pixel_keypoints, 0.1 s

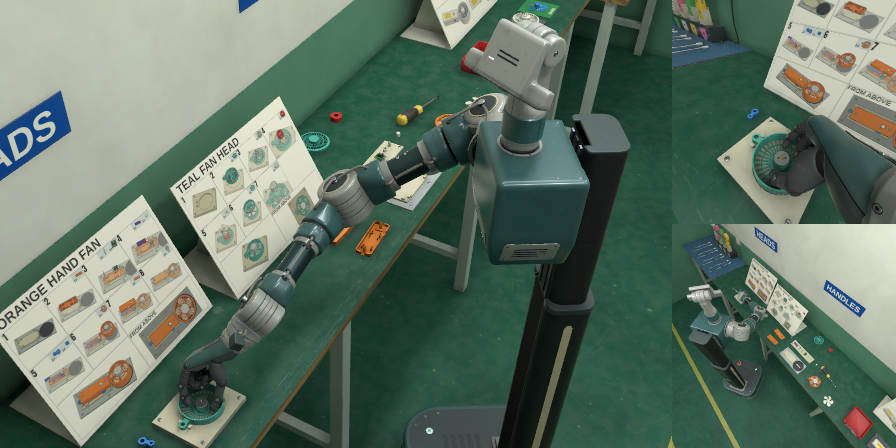R -265 352 1597, -8 97 21, -99 -11 13, 21, tips 17 23 124, 15 75 125, 7 43 71, -10 40 63, -22 40 55. Base. Camera 1337, 0 -75 -66

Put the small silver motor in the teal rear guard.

R369679500377766500354762500t498500500i500500501m500500503r500500503l501499504 B500500500
